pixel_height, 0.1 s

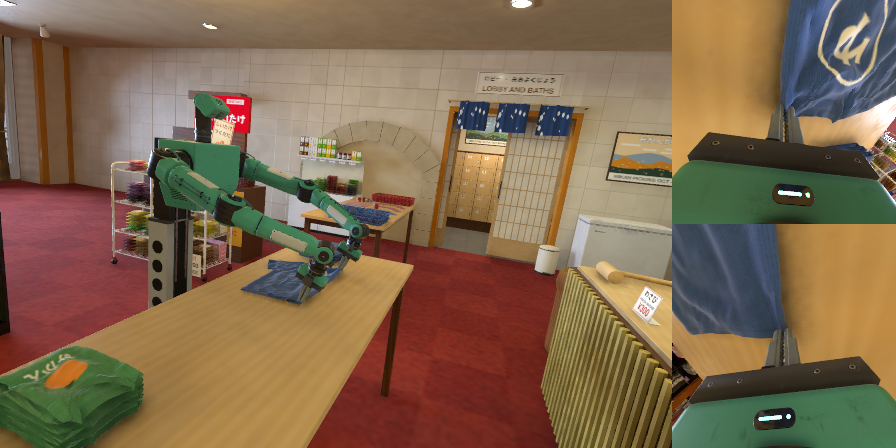R -73 564 1309, -33 94 13, 87 35 -34, 3. L 80 561 1710, -34 93 12, -87 -36 34, 4. Base. Camera 593, 2 20 98, 100 -10 0

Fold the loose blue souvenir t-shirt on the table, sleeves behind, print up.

R301298027500500500498 L340267029500500500497 B500500500
